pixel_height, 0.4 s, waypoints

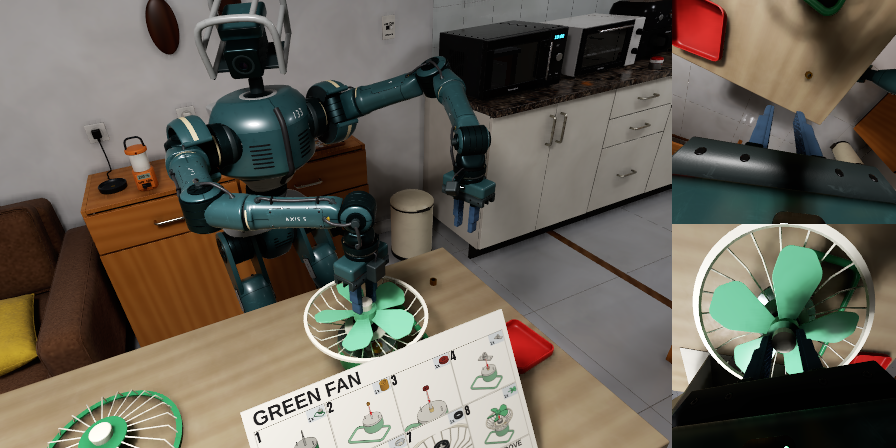R 6 593 668, 0 100 0, 67 0 74, 33. L 259 561 881, 0 100 0, -62 0 79, 28. Base. Camera 759, -4 52 85, 100 9 0

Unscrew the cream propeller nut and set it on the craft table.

R363301165500601499512 L464222198 B500500500
